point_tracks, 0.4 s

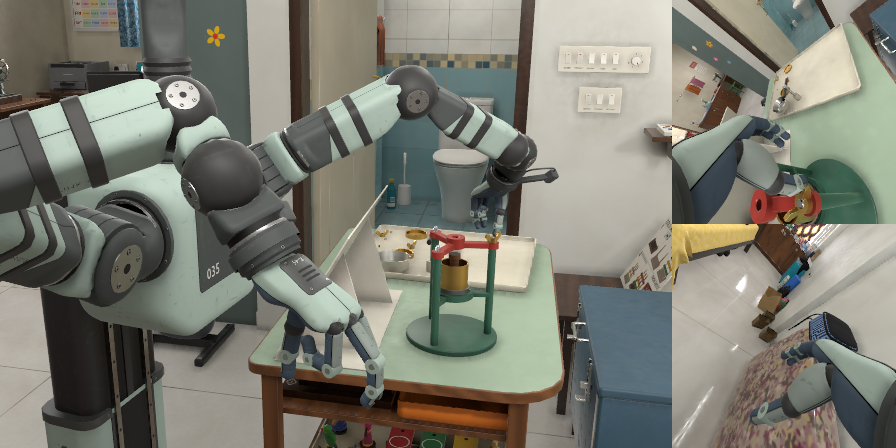R -7 138 659, 2 96 29, 85 13 -50, 74, tips 13 -4 105, 20 83 105, 5 83 105, -8 34 55. L 318 7 1532, -1 96 28, 37 26 -89, 49, tips 8 -9 104, 20 -72 105, 6 -71 105, -8 -34 56. Base. Camera 678, 0 -96 -29
0: (323.8, 250.8, 0.625)
1: (283.9, 365.8, 0.683)
2: (373.5, 391.1, 0.636)
3: (0.013, -0.004, 0.105)
4: (0.020, 0.083, 0.105)
5: (0.005, 0.083, 0.105)
6: (-0.008, 0.034, 0.055)
10: (492.2, 169.5, 1.498)
11: (497.7, 230.8, 1.501)
12: (479.3, 221.9, 1.563)
13: (0.008, -0.009, 0.104)
14: (0.020, -0.072, 0.105)
15: (0.006, -0.071, 0.105)
16: (-0.008, -0.034, 0.056)
base: (0.000, 0.000, 0.000)

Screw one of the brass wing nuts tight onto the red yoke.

0: (324.9, 251.1, 0.625)
1: (284.8, 366.1, 0.683)
2: (374.4, 391.5, 0.635)
10: (494.5, 173.3, 1.467)
11: (500.7, 236.1, 1.468)
12: (481.0, 226.4, 1.533)
13: (0.015, -0.006, 0.104)
base: (0.000, 0.000, -0.001)
